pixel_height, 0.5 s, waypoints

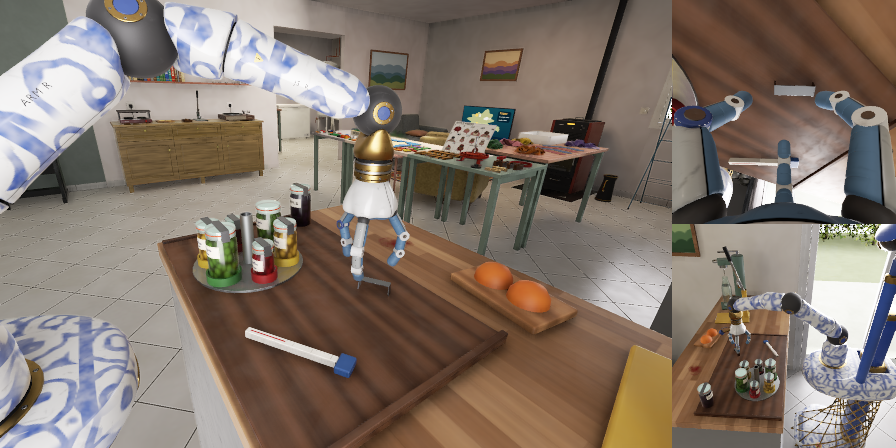R 62 284 526, 0 100 -1, 64 0 -77, 80, tips 0 -48 146, 41 24 147, -41 24 147. Base. Camera 366, 1 38 93, 100 -3 0

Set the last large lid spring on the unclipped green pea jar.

R371269068500503499501t500501500i500500500m500500500 B500500500
